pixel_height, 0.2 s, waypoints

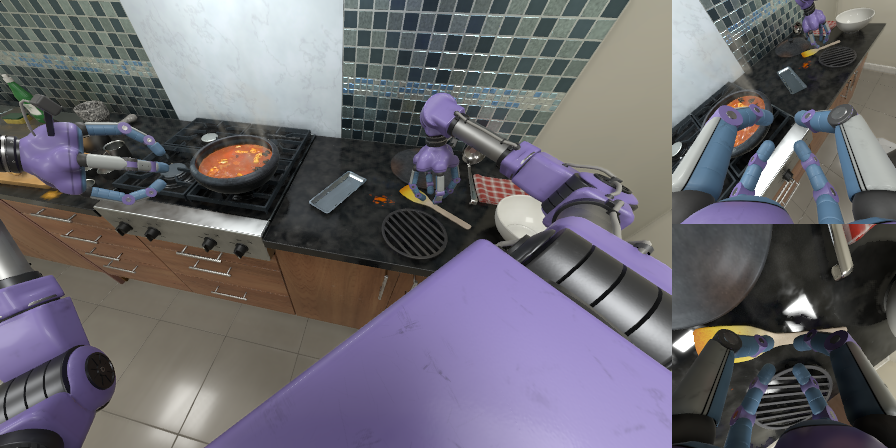R 337 562 621, 19 96 -21, -5 -20 -98, 46, tips 0 -33 179, 32 0 178, 0 32 179, -33 0 179. L -396 317 439, 70 50 51, 71 -41 -57, 49, tips 0 35 179, 35 0 179, 0 -34 179, -35 0 179. Camera 604, 0 76 66, 100 0 0

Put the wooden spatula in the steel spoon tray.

R438196042497502496501t500500500i500500500m500500500r500500500 L155167287500500500501t500500500i500500500m500500501r500500500
